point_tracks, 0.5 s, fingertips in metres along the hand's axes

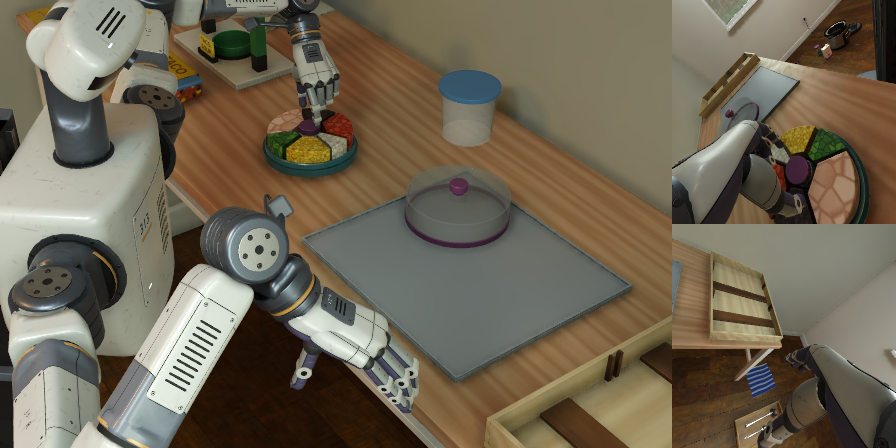R 17 173 1152, 1 81 59, 100 5 -8, 96, tips 15 -12 123, 21 106 124, 4 106 125, -13 107 122, -28 104 102. L -51 -222 2095, 1 81 58, -34 -55 77, 49, tips 15 -2 124, 15 -88 122, 6 -43 74, -10 -40 66, -21 -39 60. Base. Camera 1156, -1 -81 -59
0: (351.1, 298.0, 1.080)
1: (298.1, 378.7, 1.156)
2: (404.3, 385.6, 1.147)
3 thumb: (0.015, -0.012, 0.123)
4 index: (0.021, 0.106, 0.124)
5 middle: (0.004, 0.106, 0.125)
6 ring: (-0.013, 0.107, 0.122)
7 little: (-0.028, 0.104, 0.102)
10: (307.3, 56.4, 2.025)
11: (303.6, 103.2, 2.121)
12: (314.7, 119.3, 2.069)
13 thumb: (0.015, -0.002, 0.124)
14 index: (0.015, -0.088, 0.122)
15 middle: (0.006, -0.043, 0.074)
16 ring: (-0.010, -0.040, 0.066)
17 little: (-0.021, -0.039, 0.060)
base: (0.000, 0.000, 0.000)

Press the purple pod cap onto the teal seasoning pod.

0: (351.1, 298.0, 1.081)
1: (298.1, 378.7, 1.157)
2: (404.2, 385.6, 1.147)
10: (307.6, 65.2, 2.037)
11: (305.2, 113.8, 2.126)
12: (313.5, 125.8, 2.085)
13 thumb: (0.016, -0.015, 0.112)
14 index: (0.016, -0.077, 0.109)
15 middle: (0.006, -0.043, 0.073)
16 ring: (-0.010, -0.040, 0.065)
17 little: (-0.022, -0.039, 0.060)
